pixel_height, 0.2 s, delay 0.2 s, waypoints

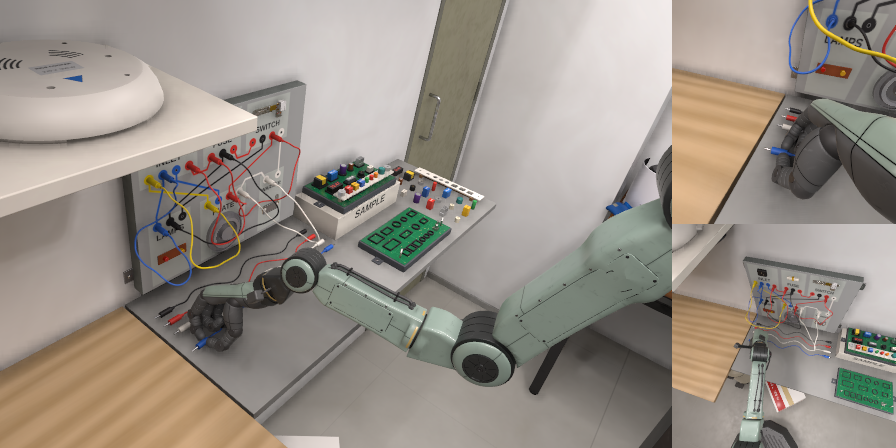R -156 792 712, -31 87 -38, -78 0 62, 0, tips 23 41 129, 24 67 132, 8 52 90, -13 48 80. Base. Camera 790, 7 55 83, 99 -13 0

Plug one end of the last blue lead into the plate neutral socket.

R203342000t500503498i501497497m500500498r500500498 B500500500
